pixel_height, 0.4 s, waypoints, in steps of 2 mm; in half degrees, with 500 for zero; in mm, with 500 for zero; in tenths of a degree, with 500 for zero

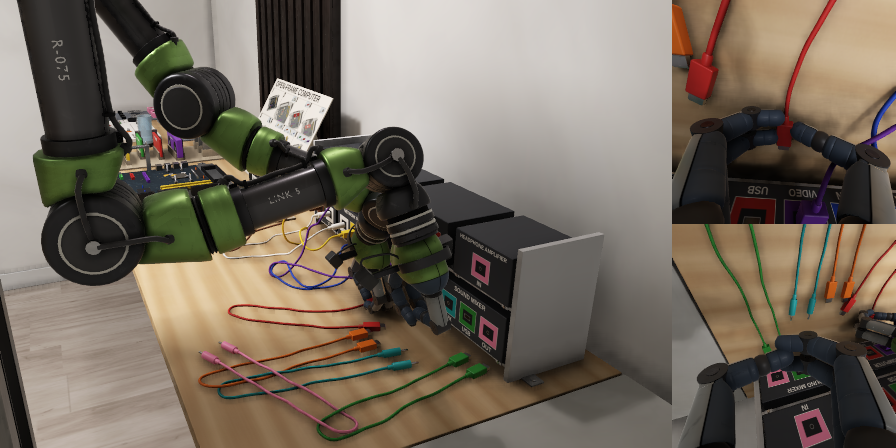R 113 424 733, 8 95 30, -45 -24 86, 0, tips 0 0 123, 12 0 127, -12 0 127. L 63 526 965, 5 100 2, -45 0 89, 8, tips 0 15 127, 12 -8 129, -12 -12 130. Base. Camera 1305, 0 36 93, 100 0 0

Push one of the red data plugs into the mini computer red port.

R418321441t500493504i500507504m500507504 L370306389500500500492t500489494i500508496m500509495 B500500500
